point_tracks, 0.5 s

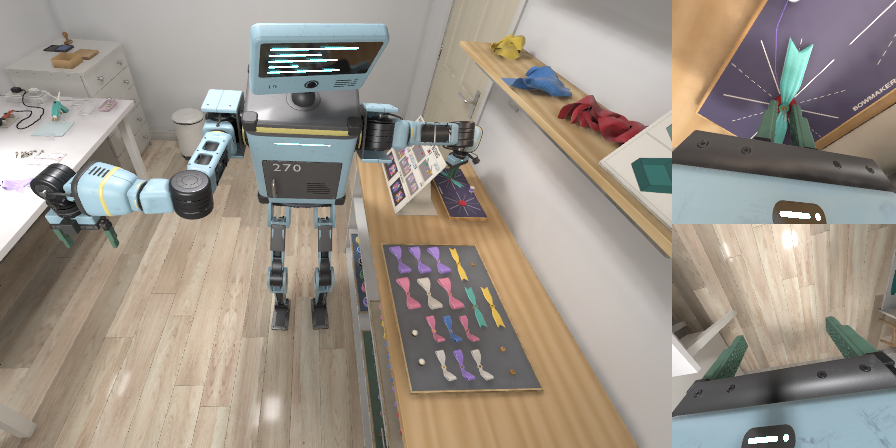R -681 52 943, -8 72 69, 99 2 10, 110. L 566 -234 1661, -7 72 69, -84 33 -44, 18. Base. Camera 969, 8 -72 -69
0: (71.6, 209.5, 0.860)
1: (66.1, 241.3, 0.937)
2: (115.8, 241.9, 0.950)
10: (458.0, 154.3, 1.578)
11: (447.4, 176.4, 1.653)
12: (452.8, 174.3, 1.669)
base: (0.000, 0.000, 0.000)

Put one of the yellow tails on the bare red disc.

10: (459.9, 149.6, 1.560)
11: (449.1, 172.1, 1.635)
12: (454.5, 170.0, 1.651)
